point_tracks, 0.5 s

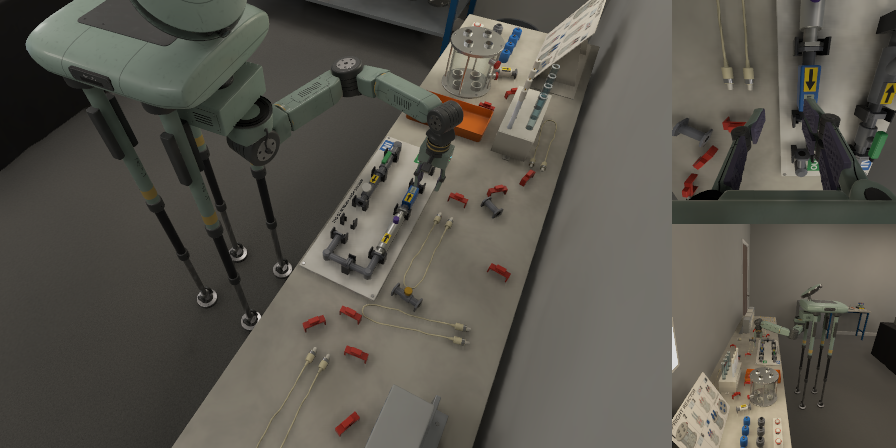R 279 -127 1292, 0 59 81, -87 -39 29, 48. Base. Camera 1080, -1 -59 -81
0: (434.9, 152.0, 1.196)
1: (438.2, 184.9, 1.283)
2: (417.0, 176.7, 1.302)
base: (0.000, 0.000, 0.000)

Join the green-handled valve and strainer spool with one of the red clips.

0: (470.5, 152.4, 1.203)
1: (471.4, 185.1, 1.290)
2: (450.1, 176.5, 1.311)
